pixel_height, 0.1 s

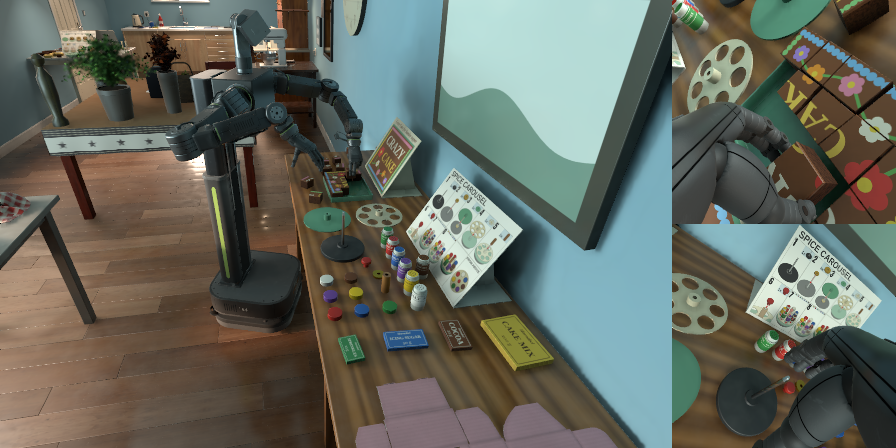R -90 518 1213, 0 100 0, 99 0 -15, 81, tips 13 -10 103, 18 89 104, 3 90 105, -11 90 102, -24 88 86. L 83 726 1654, -3 97 24, -13 -25 96, 38, tips 13 -13 104, 20 -63 105, 5 -63 105, -8 -36 47, -18 -35 43. Base. Camera 806, 1 53 85, 100 -2 0

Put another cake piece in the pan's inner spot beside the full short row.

R306165288500500500500t500500500 L350174056500500500485t500492499i500504500m500504499r500500500l500500500 B500500500
